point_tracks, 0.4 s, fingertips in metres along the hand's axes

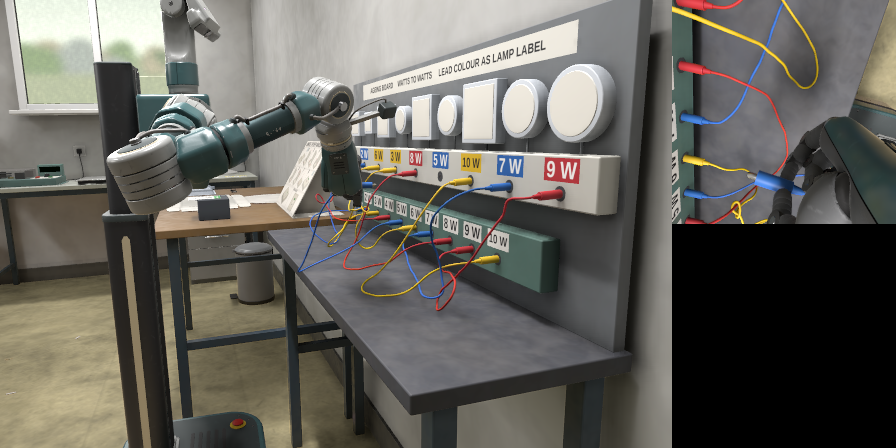R 47 -75 1012, 24 20 95, 2 98 -21, 1, tips 17 35 106, 19 56 107, 7 45 63, -10 42 56, -22 42 51. Base. Camera 1085, -3 -98 -18
0: (345.2, 169.1, 0.898)
1: (357.6, 181.8, 1.014)
2: (357.9, 191.6, 1.010)
3 thumb: (0.017, 0.035, 0.106)
4 index: (0.019, 0.056, 0.107)
5 middle: (0.007, 0.045, 0.063)
6 ring: (-0.010, 0.042, 0.056)
7 little: (-0.022, 0.042, 0.051)
base: (0.000, 0.000, 0.000)

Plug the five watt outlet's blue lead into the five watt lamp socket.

0: (396.1, 162.9, 0.915)
1: (401.1, 177.8, 1.032)
2: (402.1, 186.8, 1.027)
3 thumb: (0.019, 0.049, 0.098)
4 index: (0.022, 0.043, 0.100)
6 ring: (-0.010, 0.043, 0.056)
7 little: (-0.021, 0.042, 0.051)
